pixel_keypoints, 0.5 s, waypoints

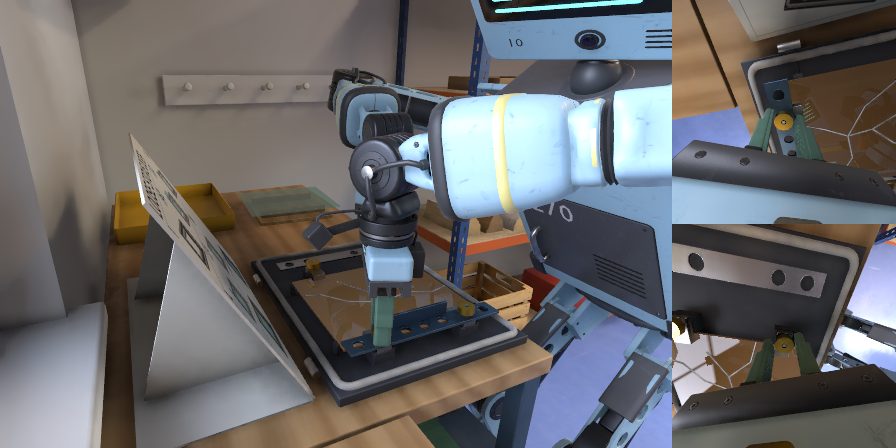R 87 42 791, 0 94 35, 67 -26 69, 29. L 57 132 541, -2 94 34, -1 -34 94, 29. Base. Camera 372, 1 -94 -35

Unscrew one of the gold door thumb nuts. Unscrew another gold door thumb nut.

R548440501532530531559535470 L549522499559645476526659524 B499500500
